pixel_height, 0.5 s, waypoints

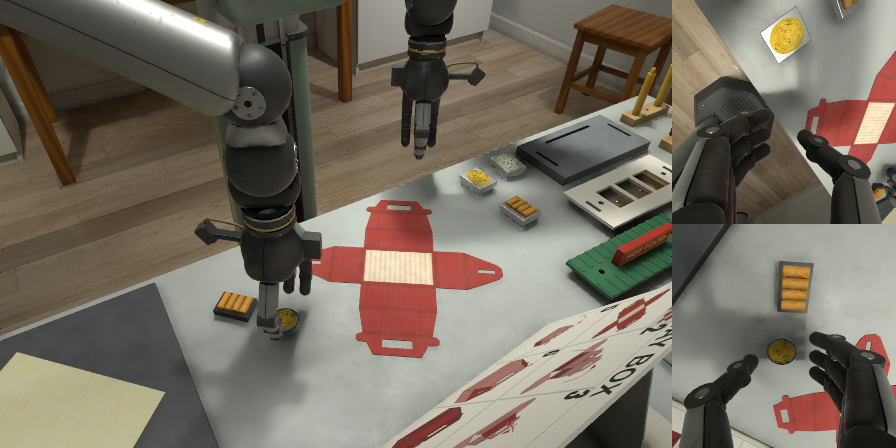R -84 532 434, 0 100 0, 15 0 99, 59, tips 0 -39 145, 23 37 147, 0 37 147, -23 37 147. L 133 493 757, -1 99 -17, -10 -17 -98, 30, tips 0 25 145, 23 -23 147, 0 -23 146, -23 -22 147. Base. Camera 577, -2 67 74, 100 2 0

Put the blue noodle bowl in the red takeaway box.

R282315026500500500489t500506499i500495499m500495499r500495499 L418142083501500500500t500500500i500500500m500500500r500500500 B499500500
